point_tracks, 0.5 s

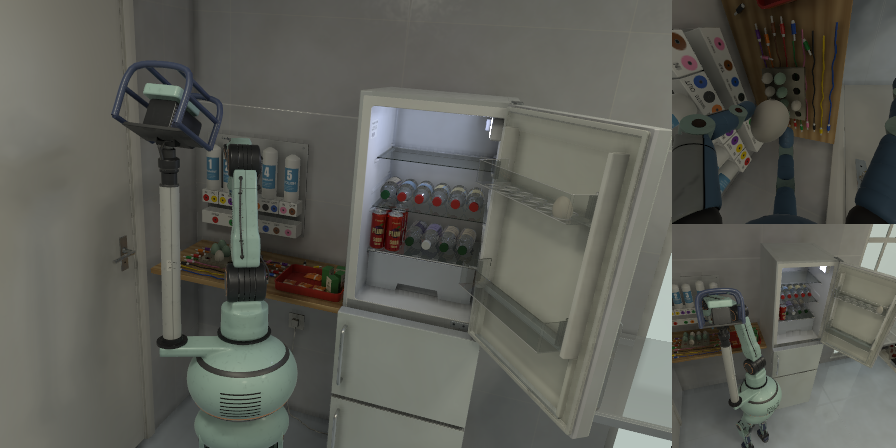R -389 -86 2043, -3 73 68, -84 35 -42, 96, tips 0 -44 147, 97 56 127, -8 8 148. Base. Camera 925, 7 -95 -31
0: (237.4, 179.0, 1.961)
1: (253.2, 197.5, 2.067)
2: (227.4, 206.9, 2.019)
3: (0.000, -0.044, 0.147)
4: (0.097, 0.056, 0.127)
5: (-0.008, 0.008, 0.148)
base: (0.000, 0.000, 0.000)

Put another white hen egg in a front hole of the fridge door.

0: (245.7, 158.5, 1.871)
1: (261.2, 178.1, 1.975)
2: (237.5, 186.8, 1.940)
3: (0.000, -0.035, 0.145)
4: (0.098, 0.056, 0.126)
5: (-0.004, -0.001, 0.145)
